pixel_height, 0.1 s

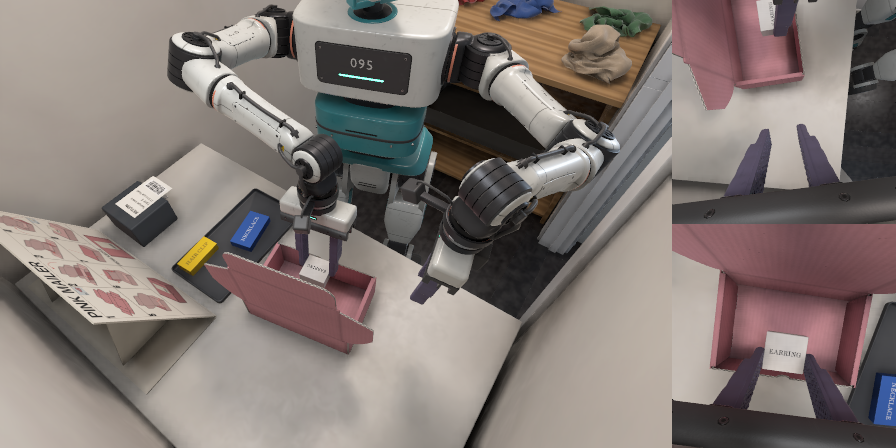R -58 686 415, -6 99 -13, -92 0 40, 54. L 126 599 316, -16 98 7, 40 0 92, 36. Base. Camera 800, -3 80 60, 100 3 0

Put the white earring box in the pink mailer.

R319269087500500500498 L422284201 B500500500
